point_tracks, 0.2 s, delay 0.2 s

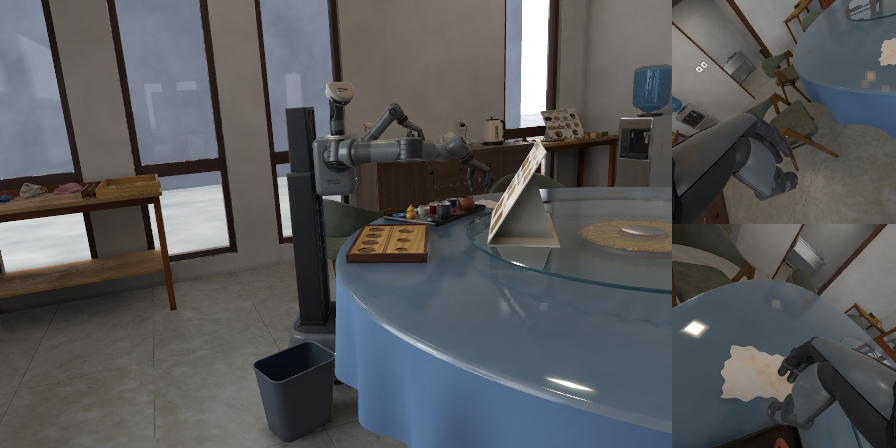R 622 -155 2099, 6 97 22, 99 -8 9, 39, tips 17 19 123, 26 75 124, 6 75 125, -13 40 67. L 428 -427 2610, 7 97 23, -100 5 7, 22, tips 17 -28 123, 25 -66 125, 6 -66 124, -13 -40 67. Base. Camera 1212, -7 -97 -23
0: (478.3, 159.5, 2.072)
1: (471.5, 187.7, 2.096)
2: (484.7, 186.7, 2.102)
3: (0.017, 0.019, 0.123)
4: (0.026, 0.075, 0.124)
5: (0.006, 0.075, 0.125)
6: (-0.013, 0.040, 0.067)
10: (413.6, 121.4, 2.583)
11: (410.3, 144.3, 2.612)
12: (418.1, 143.8, 2.609)
13: (0.017, -0.028, 0.123)
14: (0.025, -0.066, 0.125)
15: (0.006, -0.066, 0.124)
16: (-0.013, -0.040, 0.067)
base: (0.000, 0.000, 0.000)

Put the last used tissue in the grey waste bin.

0: (487.6, 167.3, 2.094)
1: (481.4, 195.3, 2.115)
2: (493.6, 193.9, 2.128)
5: (0.006, 0.074, 0.124)
10: (413.6, 121.4, 2.583)
11: (410.2, 144.3, 2.612)
12: (418.1, 143.8, 2.609)
15: (0.006, -0.067, 0.124)
